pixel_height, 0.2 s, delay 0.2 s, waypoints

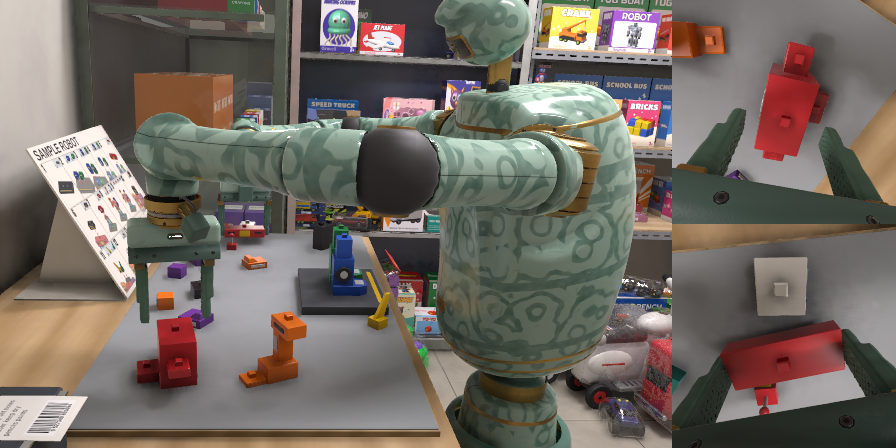R -198 374 1351, -1 100 0, 98 1 20, 91. L -195 314 728, 0 100 0, -95 0 -32, 66. Base. Camera 416, 1 25 97, 100 -5 0

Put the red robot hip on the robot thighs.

R254206105501478499490 L175308102500500500500 B500500500
